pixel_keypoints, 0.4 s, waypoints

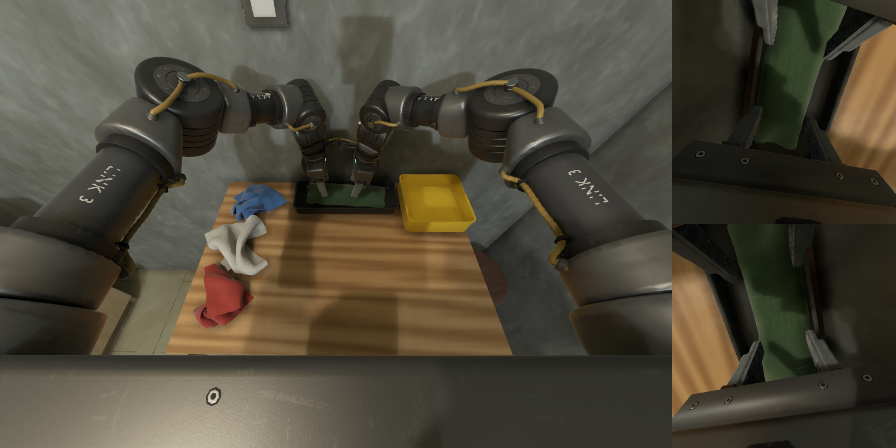R 61 -125 744, -18 50 85, 1 -86 51, 60. L -36 -128 740, 17 51 84, -1 86 -52, 60. Base. Head 0 55. Camera 601, 0 -57 -82

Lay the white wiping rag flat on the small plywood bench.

R527392425516450438515427431 L457386395470444416473422401 B500500500
